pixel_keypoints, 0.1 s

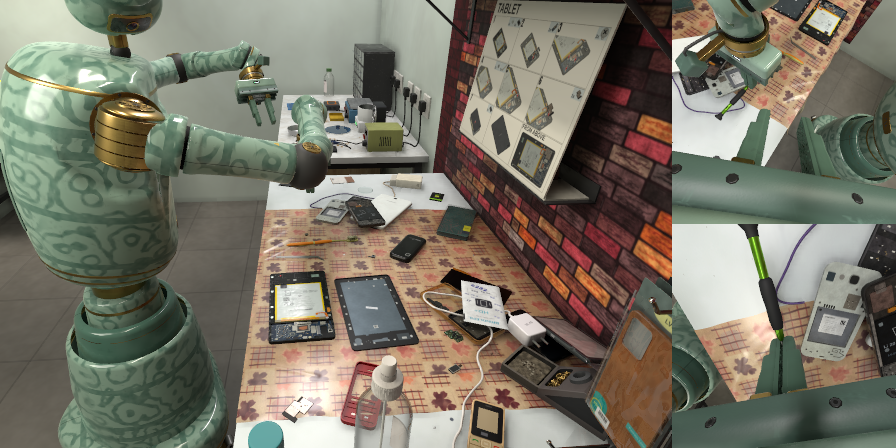R -72 -101 1167, -2 88 47, 100 0 4, 1. L -196 -290 1162, 32 92 -22, -89 22 -40, 30. Base. Camera 553, 1 -88 -48

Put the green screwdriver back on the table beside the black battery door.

R473383499472445500476445499 L418290499421346499438342499 B492517553
